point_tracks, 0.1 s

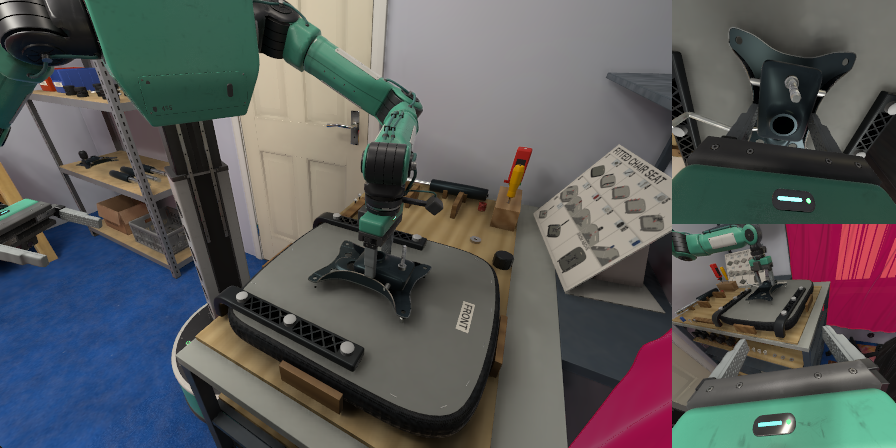R -483 27 544, 96 25 7, -8 52 -85, 110. L 89 75 626, 1 86 50, -50 44 -75, 74. Base. Camera 523, -1 -86 -51
0: (-1.0, 221.3, 0.536)
1: (95.2, 220.0, 0.599)
2: (34.6, 260.6, 0.489)
10: (381.9, 207.9, 0.566)
11: (368.3, 271.7, 0.592)
12: (386.0, 247.8, 0.661)
base: (0.000, 0.000, 0.000)

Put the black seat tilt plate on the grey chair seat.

0: (-1.0, 221.2, 0.536)
1: (95.1, 219.9, 0.600)
2: (34.5, 260.4, 0.489)
10: (381.1, 211.5, 0.570)
11: (369.1, 273.1, 0.600)
12: (384.8, 251.5, 0.663)
